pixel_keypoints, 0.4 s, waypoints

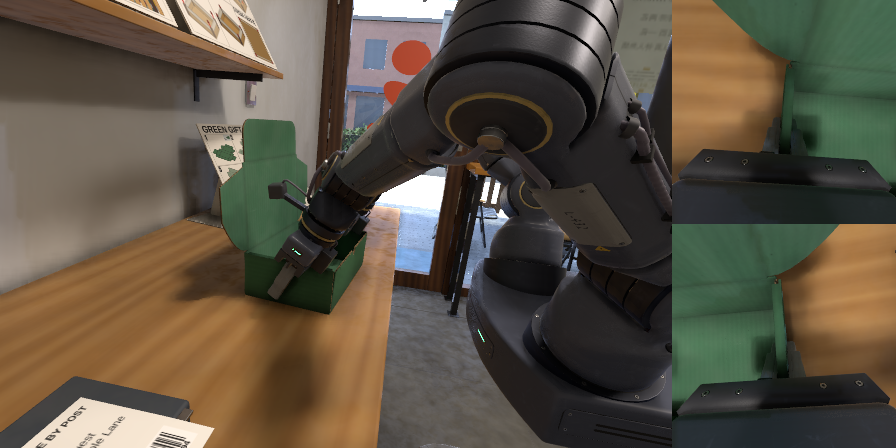R -22 57 811, -50 78 36, 29 -24 93, 9. L -96 108 599, -53 76 37, 30 -24 92, 10. Base. Camera 1125, 9 -96 -28

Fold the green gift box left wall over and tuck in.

R518479504487543510490538499 L477533511444607506437616514 B500500500
